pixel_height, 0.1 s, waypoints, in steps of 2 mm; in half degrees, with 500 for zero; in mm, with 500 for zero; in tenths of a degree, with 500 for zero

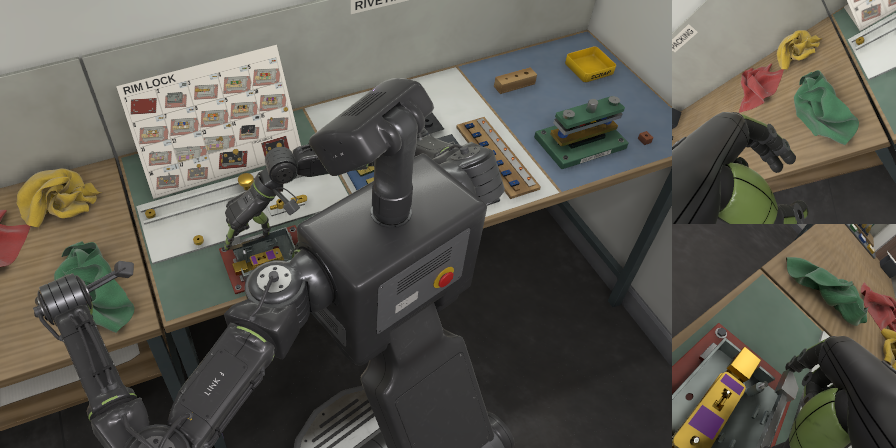R -241 1291 1054, -4 100 4, -90 -2 -43, 57, tips 15 0 124, 15 99 126, 6 45 63, -10 42 56, -22 42 51. L -481 1069 692, 0 100 1, 60 0 -80, 36, tips 15 -21 125, 24 -72 126, 6 -72 126, -10 -40 66, -22 -39 60. Base. Camera 2169, -2 76 65, 100 2 0

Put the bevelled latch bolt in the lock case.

R246238437499499499485t500519501i500482503m500500500r500500500l501499501 L084316550501501500501i500500500m500500500r500500500l500500500 B501499500
